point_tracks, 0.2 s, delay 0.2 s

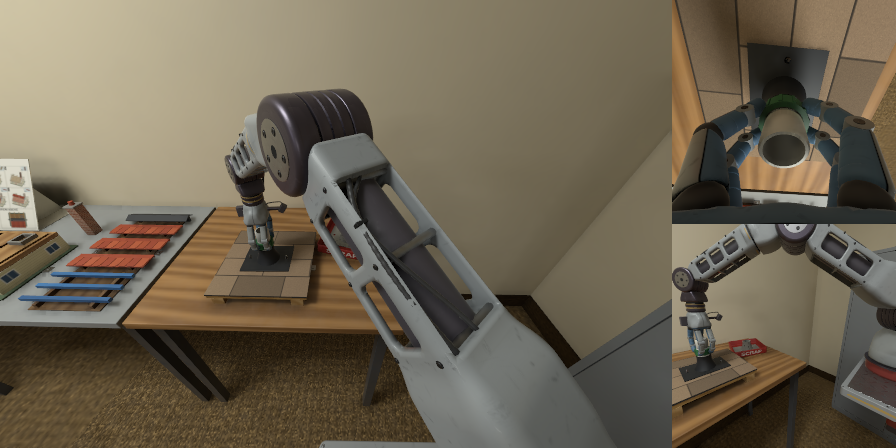R -234 55 728, 0 80 60, 10 60 -80, 39, tips 20 -27 146, 18 28 146, -18 26 146, -18 -27 146. Base. Camera 1406, 0 -80 -60
0: (254.9, 208.8, 0.656)
1: (264.3, 234.1, 0.751)
2: (261.6, 245.9, 0.704)
3: (0.020, -0.027, 0.146)
4: (0.018, 0.028, 0.146)
5: (-0.018, 0.026, 0.146)
6: (-0.018, -0.027, 0.146)
base: (0.000, 0.000, 0.000)

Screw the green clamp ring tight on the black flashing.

0: (255.4, 208.4, 0.656)
1: (269.5, 236.4, 0.740)
2: (257.1, 242.3, 0.717)
3: (0.018, 0.003, 0.132)
4: (0.018, -0.016, 0.123)
5: (-0.018, -0.016, 0.123)
6: (-0.018, 0.017, 0.123)
